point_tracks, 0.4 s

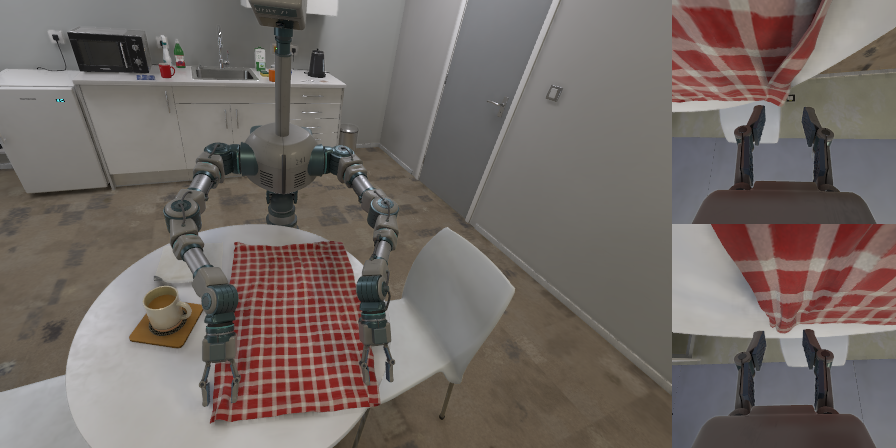R -264 395 734, 5 99 -13, 98 -2 20, 48. L 106 386 809, 6 99 -12, 98 -4 19, 48. Base. Camera 1562, 10 -81 -57
0: (219.3, 341.2, 0.750)
1: (203.7, 397.5, 0.728)
2: (235.0, 393.6, 0.741)
10: (373.3, 326.8, 0.824)
11: (389.8, 374.0, 0.816)
12: (364.0, 377.6, 0.803)
base: (0.000, 0.000, 0.000)

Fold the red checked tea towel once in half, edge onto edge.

0: (219.9, 316.1, 0.754)
1: (202.7, 367.4, 0.749)
2: (232.1, 368.1, 0.752)
10: (376.5, 304.3, 0.829)
11: (388.8, 351.0, 0.829)
12: (362.5, 350.8, 0.827)
